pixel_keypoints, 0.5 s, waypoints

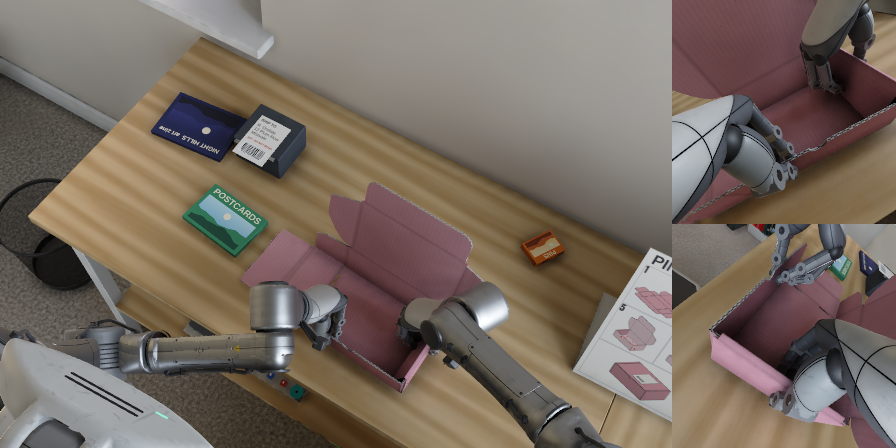R 165 231 1358, 15 59 79, -82 -37 43, 19, tips 15 31 134, 24 66 133, 6 68 133, -11 64 130. L -8 207 1347, 8 67 74, -59 63 -51, 0, tips 16 -35 133, 24 -48 134, 6 -49 131, -12 -49 130. Base. Camera 1323, 3 -50 -87

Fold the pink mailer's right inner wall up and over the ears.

R601649494592686507582676498t505543479i498481493m500493498r500497499 L489609506491671506497659506t505461481i493521488m500505497r500504498 B500500500
